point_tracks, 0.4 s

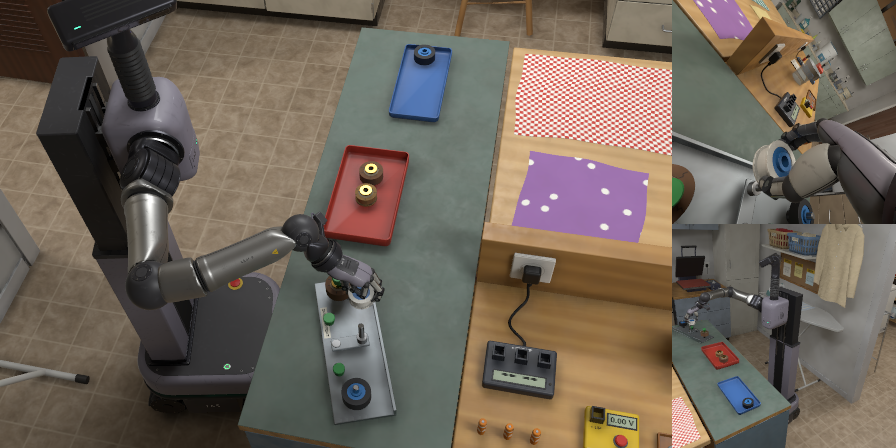R 50 137 1576, 12 65 75, 95 15 -28, 38, tips 13 14 104, 20 65 105, 5 65 105, -9 36 47. Base. Camera 2381, -7 -60 -80
0: (354.2, 254.0, 1.486)
1: (346.3, 288.9, 1.584)
2: (374.2, 294.0, 1.568)
3: (0.013, 0.014, 0.104)
4: (0.020, 0.065, 0.105)
5: (0.005, 0.065, 0.105)
6: (-0.009, 0.036, 0.047)
base: (0.000, 0.000, 0.000)

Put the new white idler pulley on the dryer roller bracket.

0: (354.2, 253.3, 1.487)
1: (349.9, 289.0, 1.582)
2: (370.7, 292.8, 1.570)
3: (0.013, 0.028, 0.102)
4: (0.020, 0.059, 0.104)
5: (0.005, 0.057, 0.104)
6: (-0.009, 0.035, 0.048)
base: (-0.010, -0.045, -0.002)
